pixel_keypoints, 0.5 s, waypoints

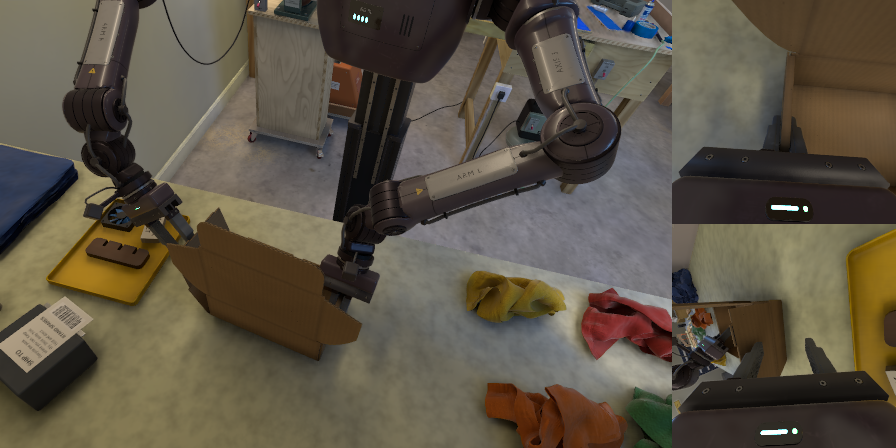R -299 41 786, 49 79 37, -77 19 61, 60. L -6 191 790, -30 92 26, -93 -35 15, 9. Base. Camera 741, 12 -66 -74

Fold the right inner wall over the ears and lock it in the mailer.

R355468478401548473372553475 L515566508492643506501649508 B500500500
